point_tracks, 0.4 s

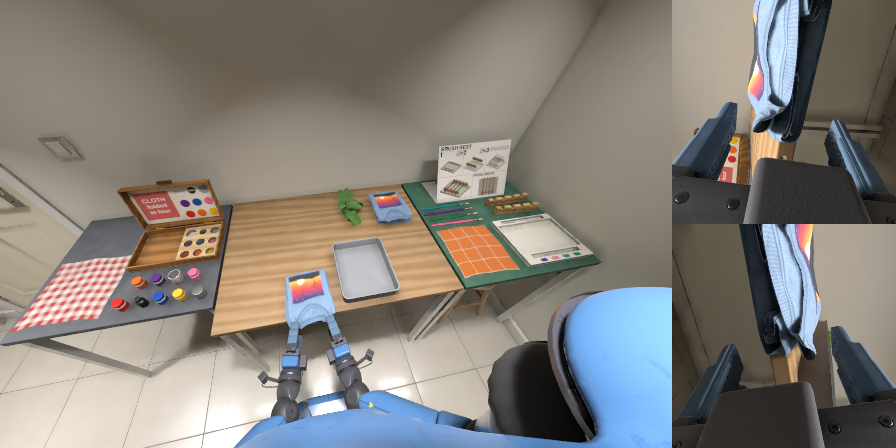R -16 365 801, -35 -56 75, -6 -79 -62, 83. L -139 381 785, -1 -61 79, 0 79 61, 83. Base. Camera 845, 0 -68 -74
0: (343.0, 359.1, 0.711)
1: (331.5, 332.0, 0.833)
2: (329.3, 317.4, 0.769)
10: (290.1, 370.4, 0.690)
11: (297.0, 338.8, 0.817)
12: (293.7, 324.1, 0.754)
base: (0.000, 0.000, 0.000)

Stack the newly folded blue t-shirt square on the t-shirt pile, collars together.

0: (342.0, 354.6, 0.718)
1: (330.8, 328.4, 0.841)
2: (328.5, 313.6, 0.777)
10: (290.1, 365.5, 0.698)
11: (296.9, 335.0, 0.825)
12: (293.6, 320.1, 0.762)
